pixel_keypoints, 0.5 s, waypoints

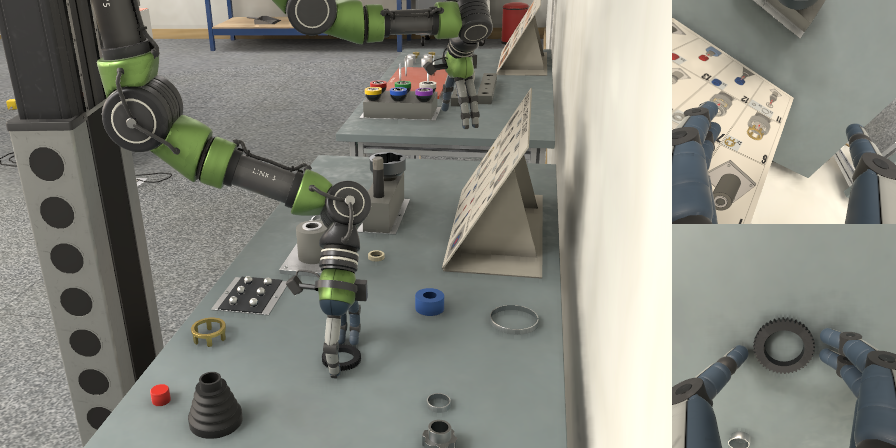R 9 207 1217, 5 91 41, 23 -41 88, 74, tips 0 -46 145, 12 45 146, -12 45 146. L 282 -256 1734, 5 91 41, -25 -39 89, 126, tips 0 75 145, 12 -74 147, -12 -74 147. Base. Camera 706, -5 -91 -41

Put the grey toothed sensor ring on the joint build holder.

R501593501497711504510669497t500505500i500495500m500495500 L621257500608322500632346500 B501500500
